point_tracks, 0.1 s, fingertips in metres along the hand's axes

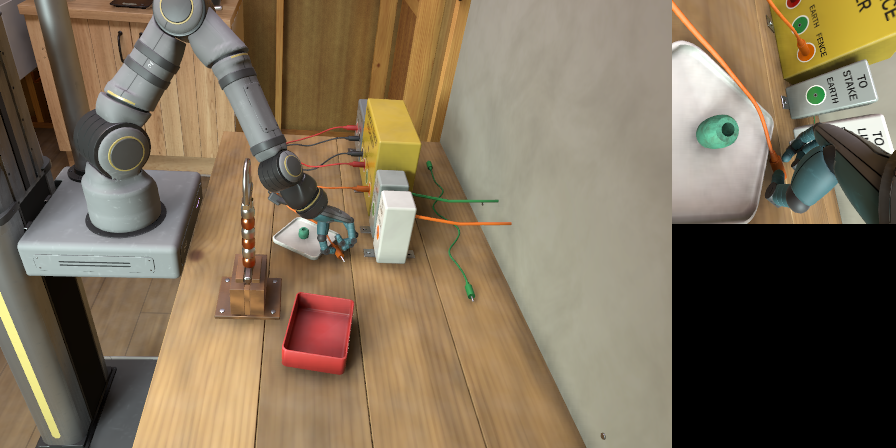R 8 59 1011, 11 95 28, 87 -23 43, 6, tips 15 26 90, 15 53 91, 5 36 62. Base. Camera 644, 8 -81 -58
0: (332.3, 194.3, 0.978)
1: (333.2, 254.1, 1.005)
2: (344.5, 250.8, 1.017)
3 thumb: (0.015, 0.026, 0.090)
4 index: (0.015, 0.053, 0.091)
5 middle: (0.005, 0.036, 0.062)
base: (0.000, 0.000, 0.000)

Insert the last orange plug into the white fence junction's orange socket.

0: (331.9, 196.0, 0.980)
1: (333.9, 255.2, 1.009)
2: (343.3, 252.5, 1.019)
3 thumb: (0.015, 0.029, 0.090)
4 index: (0.015, 0.048, 0.091)
5 middle: (0.004, 0.036, 0.062)
